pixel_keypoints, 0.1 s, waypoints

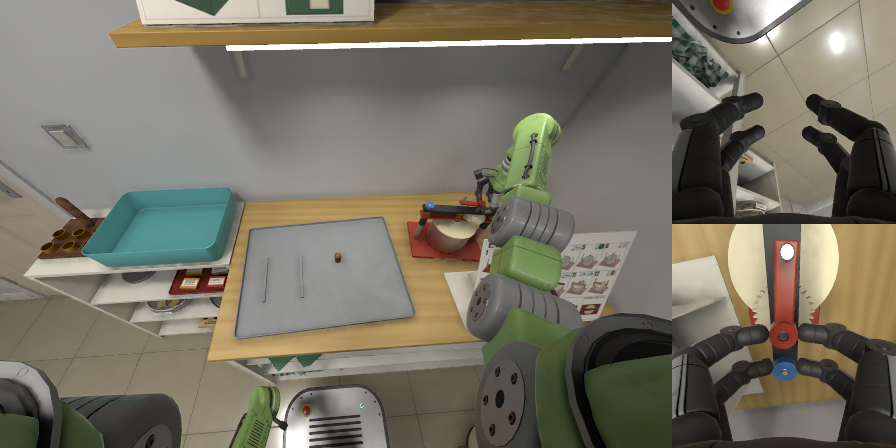R 487 -59 762, 0 64 77, 8 -77 63, 23, tips 18 -20 131, 18 19 131, -18 19 130, -18 -19 131. L -261 683 829, -23 70 67, -45 54 -71, 40, tips 18 28 147, 18 -28 147, -18 -28 147, -18 28 147. Base. Camera 1620, 0 -64 -77

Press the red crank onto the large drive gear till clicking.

R668428501648477505645467497t500501499i500497498m500497499r500504498 L427777500421797505430773496i500500500m500500500r500501500 B500500500
